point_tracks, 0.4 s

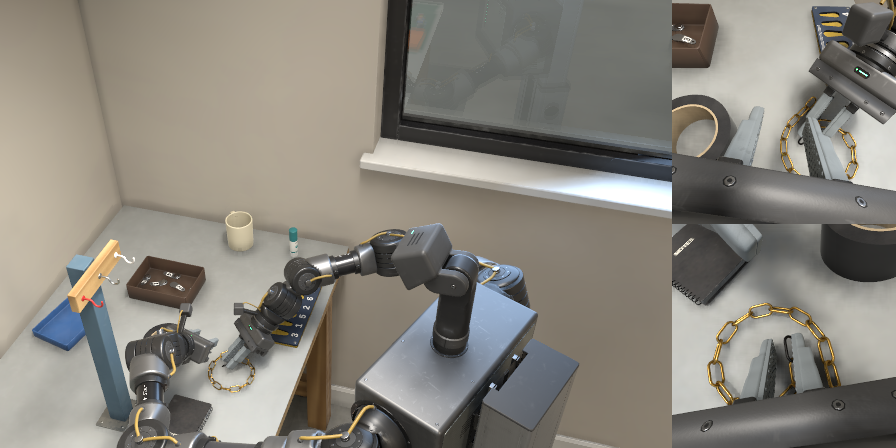R -268 345 1883, -65 74 14, -49 -56 67, 17. L -319 278 1818, 26 1 97, 89 39 -24, 40. Camera 2284, 1 -77 -63
0: (259.3, 325.4, 1.867)
1: (231.8, 365.0, 1.871)
2: (225.9, 355.0, 1.896)
10: (181.4, 344.2, 1.702)
11: (214.5, 342.5, 1.811)
12: (193.5, 331.9, 1.825)

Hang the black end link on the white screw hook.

0: (259.2, 325.4, 1.867)
1: (230.3, 362.6, 1.877)
2: (227.2, 357.3, 1.890)
